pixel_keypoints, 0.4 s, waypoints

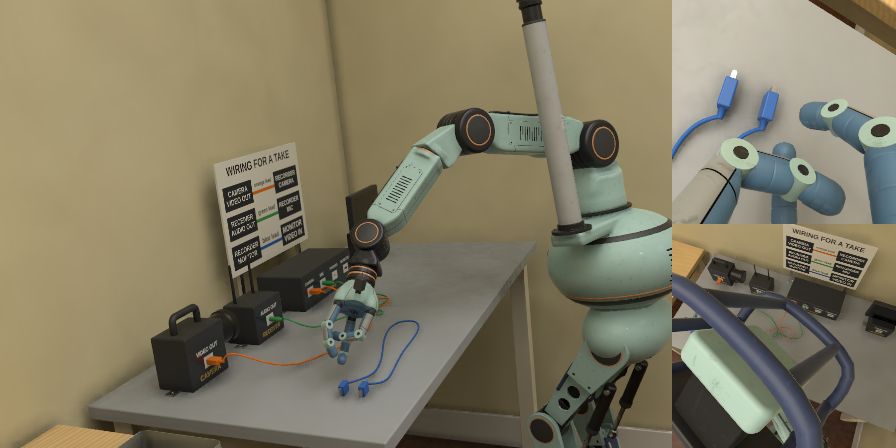R 14 252 1384, -23 86 -46, -87 3 49, 31, tips 0 28 102, 19 10 147, -18 10 146. Base. Camera 587, -12 -97 -20

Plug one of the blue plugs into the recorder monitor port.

R521619500517704501497701498t500501500i500500499m500500500 B500500500
